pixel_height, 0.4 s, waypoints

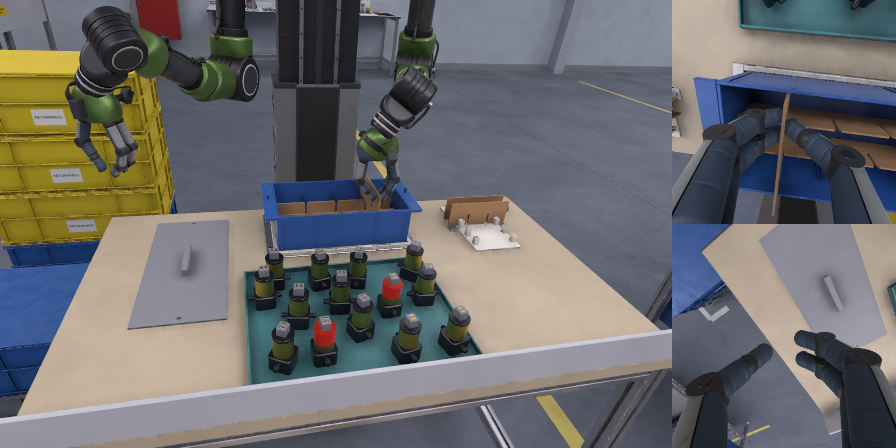R -408 339 737, 0 100 0, 96 0 -26, 21, tips 0 -20 146, 12 18 146, -12 18 146. L 114 432 854, 8 100 2, -97 8 -21, 0, tips 0 7 145, 12 -7 146, -12 -8 147. Base. Camera 561, 3 52 86, 100 -5 0

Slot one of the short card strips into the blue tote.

R109164222500500500501t500499499i500500501m500500501 L375198117500500500500t500488494i500510495m500511495 B500500500
